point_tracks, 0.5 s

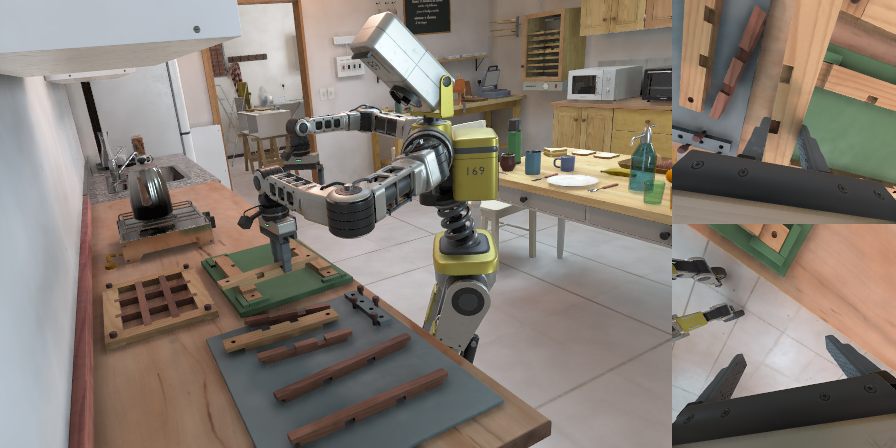R -105 -116 1628, 9 94 32, -95 -1 31, 110. L -128 97 1162, 11 94 31, -52 -21 82, 38. Base. Camera 544, -10 -94 -32
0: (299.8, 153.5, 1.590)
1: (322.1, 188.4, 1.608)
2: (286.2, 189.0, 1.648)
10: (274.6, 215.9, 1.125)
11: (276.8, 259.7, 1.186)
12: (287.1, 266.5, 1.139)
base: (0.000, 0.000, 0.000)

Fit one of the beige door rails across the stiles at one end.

0: (299.8, 153.6, 1.590)
1: (322.1, 188.5, 1.608)
2: (286.2, 189.0, 1.648)
10: (265.1, 203.1, 1.239)
11: (268.1, 244.0, 1.297)
12: (275.2, 248.8, 1.257)
